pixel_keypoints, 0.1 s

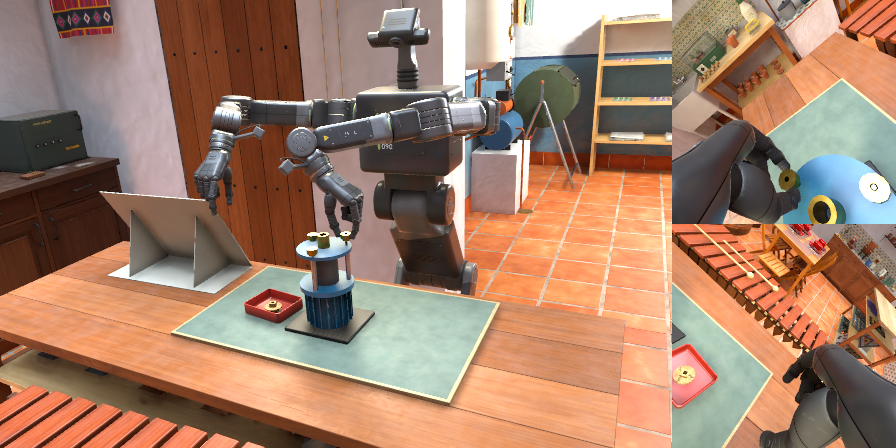R -293 -48 1415, 8 94 33, -33 34 -88, 40, tips 15 9 125, 15 84 126, 6 43 74, -10 40 66, -22 39 59. L 21 19 1256, 7 94 33, -88 -10 46, 10, tips 15 -29 124, 16 -65 126, 7 -44 66, -10 -42 59, -21 -41 53. Base. Camera 1519, -7 -94 -33

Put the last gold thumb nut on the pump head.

R379402500390466498381475503t500500500i500500500m500500500r500500499l500501500 L505438502504513500512515504t500495499i501505499m500500500r500500500l501500500 B500500500
